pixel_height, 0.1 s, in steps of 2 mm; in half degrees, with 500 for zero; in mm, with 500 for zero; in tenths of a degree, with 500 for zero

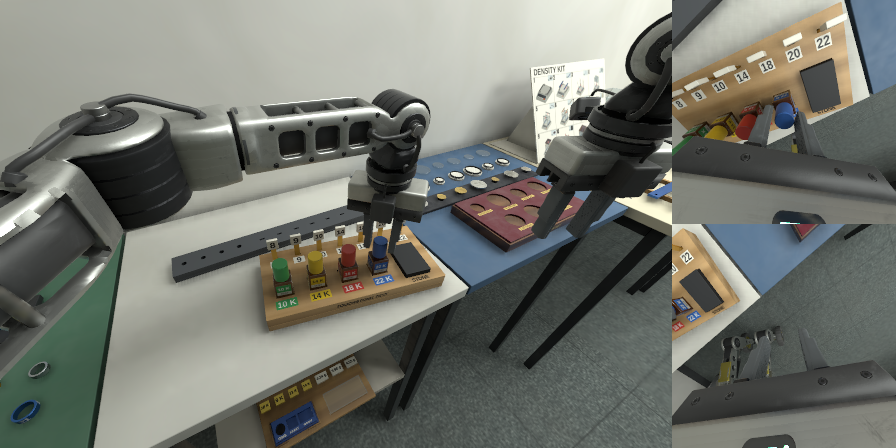R 308 238 287, 0 100 0, 100 0 4, 40. L 77 321 346, 0 100 0, 95 0 -31, 31. Base. Camera 1240, 0 63 78, 100 0 0

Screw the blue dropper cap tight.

R559226501 L379241460500500500490 B500500500
